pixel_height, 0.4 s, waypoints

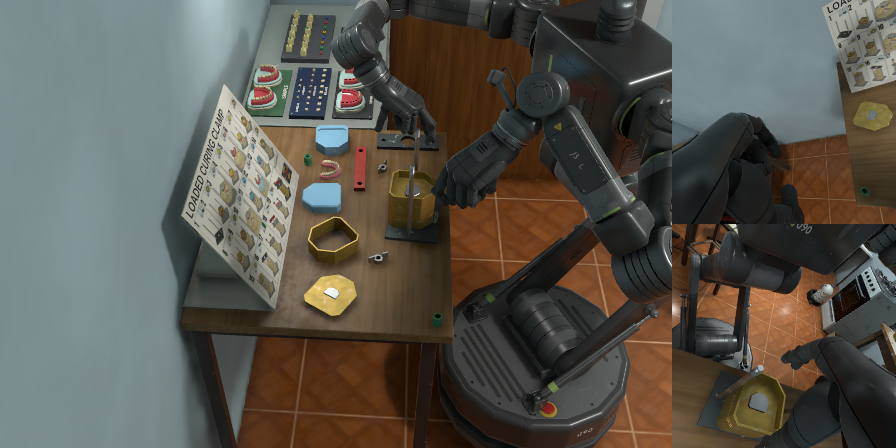R 117 999 1291, 0 100 -1, 94 0 -34, 96, tips 15 -9 124, 24 102 126, 6 103 126, -10 40 66, -21 39 60. L 190 865 926, 0 100 -1, 93 1 36, 19, tips 17 -23 107, 17 -71 108, 6 -43 74, -10 -40 66, -22 -39 59. Base. Camera 1219, -2 70 71, 100 3 0

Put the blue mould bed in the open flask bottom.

R383110234500534499500t500497500i500503500m500502500r500500500l500500500 L463201354500500500499t500501501i500500500m500500500r500500500l500500500 B500500500
